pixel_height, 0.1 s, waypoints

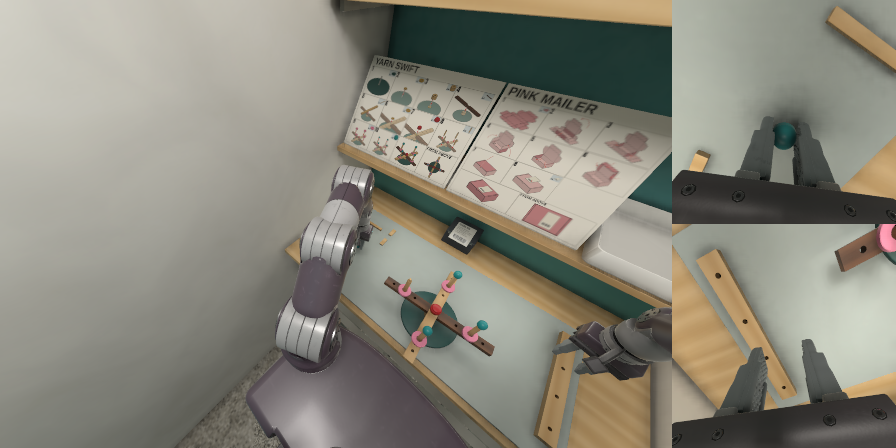R 574 630 115, 1 100 1, -55 0 84, 39. L 93 774 563, 0 100 1, -92 0 40, 24. Base. Camera 810, 0 75 66, 100 0 0

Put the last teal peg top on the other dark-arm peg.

R570358179500499501500 L367245096499518501476 B500500500
